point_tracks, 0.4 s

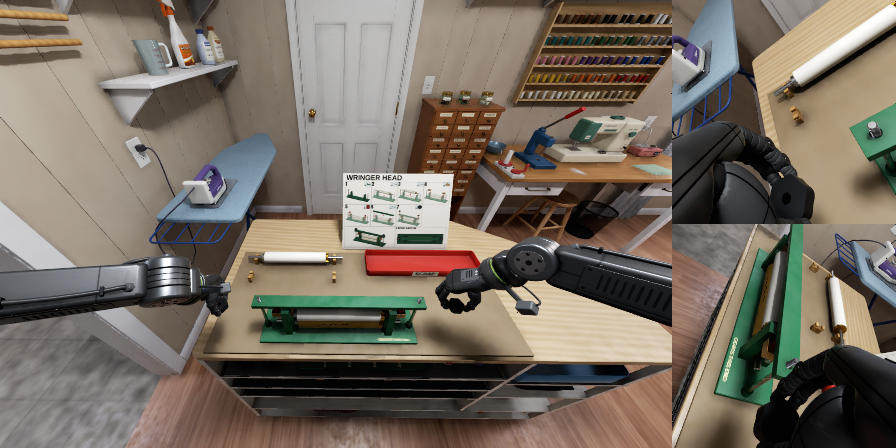R 284 193 531, 15 80 59, -89 -15 43, 29, tips 12 18 104, 20 60 106, 5 60 105, -8 36 47, -18 35 42. L -279 194 538, 4 86 52, 24 49 -84, 29, tips 12 -18 104, 20 -60 105, 5 -61 105, -9 -36 47, -18 -35 42. Base. Camera 669, 0 -76 -65
0: (464.8, 270.2, 0.460)
1: (466.9, 307.6, 0.520)
2: (443.6, 301.3, 0.541)
3: (0.012, 0.018, 0.104)
4: (0.020, 0.060, 0.106)
5: (0.005, 0.060, 0.105)
6: (-0.008, 0.036, 0.047)
7: (-0.018, 0.035, 0.042)
10: (201.3, 266.2, 0.476)
11: (216.8, 312.4, 0.518)
12: (220.8, 296.1, 0.559)
13: (0.012, -0.018, 0.104)
14: (0.020, -0.060, 0.105)
15: (0.005, -0.061, 0.105)
16: (-0.009, -0.036, 0.047)
17: (-0.018, -0.035, 0.042)
base: (0.000, 0.000, 0.000)

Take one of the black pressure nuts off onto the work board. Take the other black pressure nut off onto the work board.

0: (461.9, 292.4, 0.519)
1: (456.1, 329.8, 0.569)
2: (445.9, 318.6, 0.596)
3: (0.014, 0.035, 0.100)
4: (0.019, 0.050, 0.104)
5: (0.005, 0.053, 0.103)
10: (213.5, 292.6, 0.531)
11: (219.9, 329.3, 0.580)
12: (228.8, 318.2, 0.609)
13: (0.015, -0.035, 0.100)
14: (0.019, -0.052, 0.103)
15: (0.005, -0.051, 0.102)
16: (-0.009, -0.036, 0.046)
